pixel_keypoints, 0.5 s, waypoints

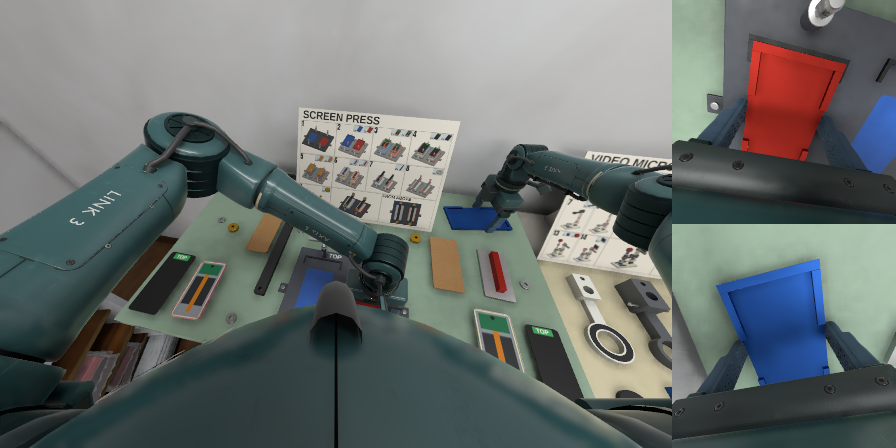R 457 -23 694, 0 64 77, -2 76 -64, 92. L 75 185 501, 0 64 77, -98 -16 13, 84. Base. Head 0 50. Camera 529, 0 -64 -77

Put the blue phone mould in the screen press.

R669442494639469491653506499 L540585490508613494559629490 B500500500 E499500
